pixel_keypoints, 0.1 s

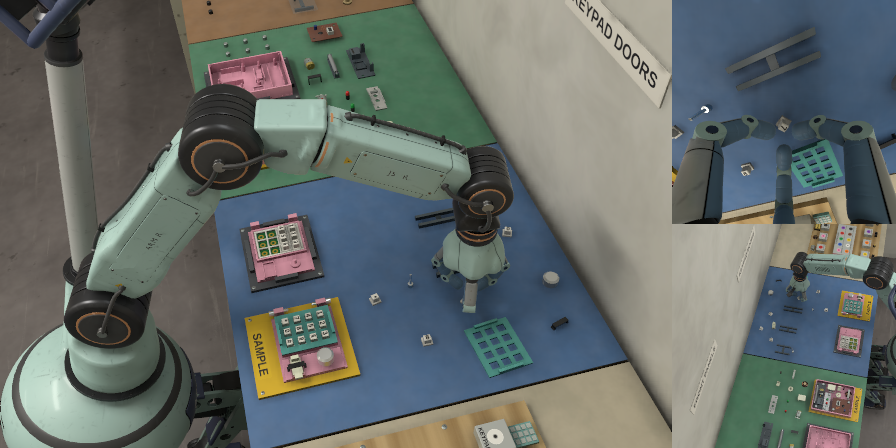R 213 110 1110, 7 66 75, 78 43 -45, 22, tips 0 -19 133, 16 9 133, -16 10 133. Base. Camera 936, -6 -67 -74

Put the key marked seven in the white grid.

R636530502620593500640609502t500500500i500500500m500499500 B500500500
